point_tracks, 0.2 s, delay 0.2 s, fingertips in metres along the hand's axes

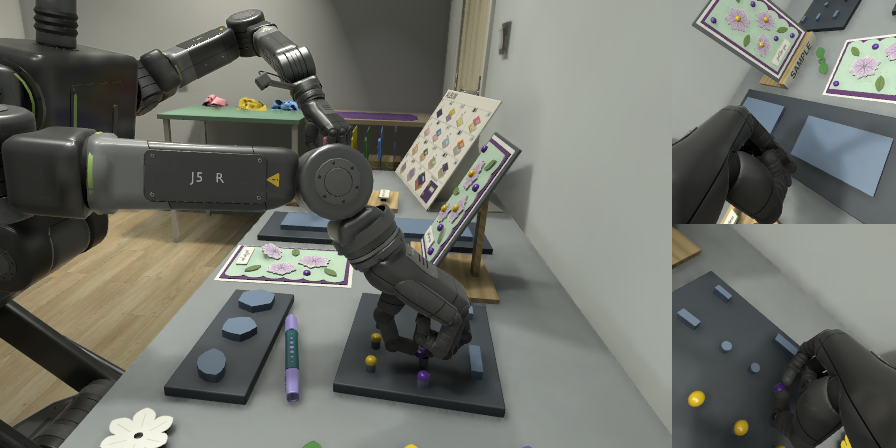R 93 147 524, -3 95 32, 99 7 -10, 0, tips 18 34 106, 19 56 108, 7 44 65, -10 41 58, -22 41 52. L -22 -110 979, -3 95 32, -74 -23 63, 0, tips 21 -44 80, 18 -46 124, 7 -44 75, -10 -40 66, -22 -39 60. Base. Camera 325, 3 -95 -32
0: (431.9, 256.0, 0.485)
1: (411.8, 357.4, 0.525)
2: (430.8, 359.1, 0.523)
3 thumb: (0.018, 0.034, 0.106)
4 index: (0.019, 0.056, 0.108)
5 middle: (0.007, 0.044, 0.065)
6 ring: (-0.010, 0.041, 0.058)
7 little: (-0.022, 0.041, 0.052)
10: (325.2, 107.7, 0.941)
11: (320.5, 167.7, 0.985)
12: (327.7, 169.3, 0.973)
13 thumb: (0.021, -0.044, 0.080)
14 index: (0.018, -0.046, 0.124)
15 middle: (0.007, -0.044, 0.075)
16 ring: (-0.010, -0.040, 0.066)
17 little: (-0.022, -0.039, 0.060)
base: (0.000, 0.000, 0.000)

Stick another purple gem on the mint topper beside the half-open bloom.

0: (431.8, 252.7, 0.484)
1: (411.7, 354.6, 0.524)
2: (430.6, 356.3, 0.522)
3 thumb: (0.018, 0.041, 0.103)
4 index: (0.020, 0.050, 0.105)
5 middle: (0.007, 0.044, 0.063)
6 ring: (-0.010, 0.042, 0.057)
7 little: (-0.021, 0.042, 0.051)
10: (325.3, 107.8, 0.941)
11: (320.6, 167.7, 0.985)
12: (327.8, 169.3, 0.972)
13 thumb: (0.021, -0.045, 0.081)
14 index: (0.017, -0.048, 0.124)
17 little: (-0.022, -0.038, 0.060)
